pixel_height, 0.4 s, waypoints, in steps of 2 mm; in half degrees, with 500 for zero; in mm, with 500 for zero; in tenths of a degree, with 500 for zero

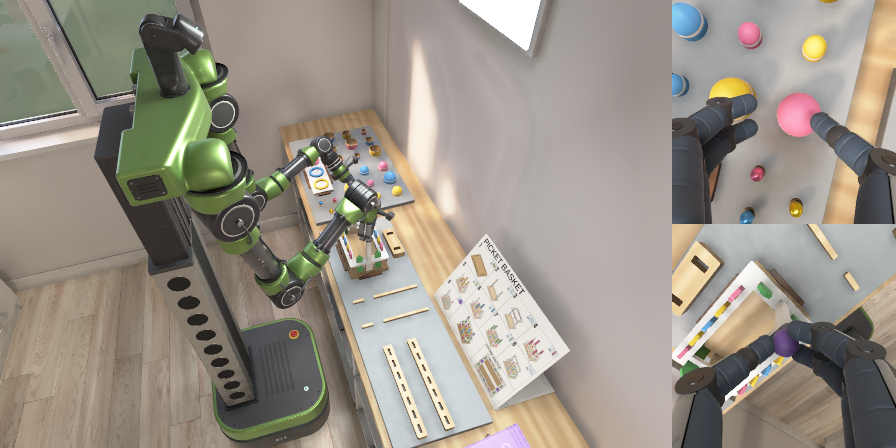R 39 1094 1013, -2 100 -4, -39 -5 -92, 10, tips 0 -15 144, 12 11 146, -12 13 147. L -8 1203 1395, 39 87 29, 40 12 -91, 43, tips 0 31 145, 12 -30 146, -12 -29 146. Base. Camera 2070, -5 71 70, 100 7 0

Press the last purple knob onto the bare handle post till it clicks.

R368235486500500500490t500527485i500480490m500474486 L352184434500500500501t500500500i500500500m500500500 B500500500
